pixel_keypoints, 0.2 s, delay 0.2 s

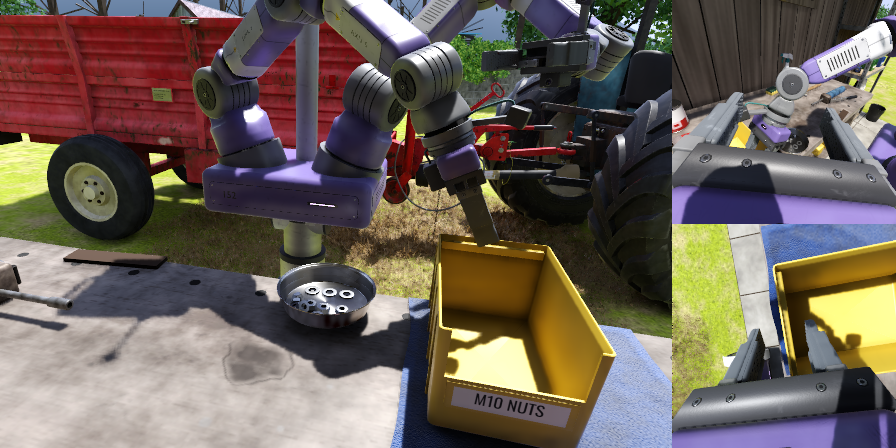R 209 6 567, 41 89 21, -23 32 -92, 50. L 265 -239 578, -84 24 -48, -53 -24 81, 94. Camera 355, 3 -93 -37

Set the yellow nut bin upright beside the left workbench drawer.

R595304468624420472627437468 L728247500
